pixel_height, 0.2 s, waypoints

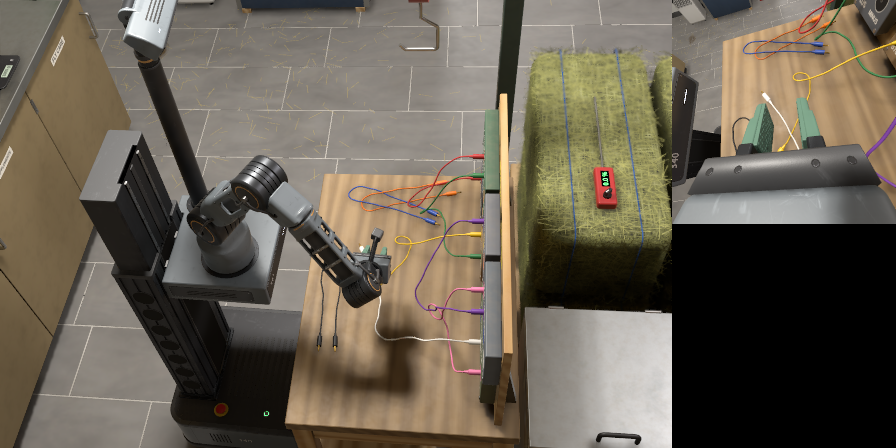R -68 1644 1150, 17 50 85, 98 -1 -19, 32. Base. Camera 1812, -8 79 60, 99 10 0

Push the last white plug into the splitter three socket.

R372254131500472500500 B500500500
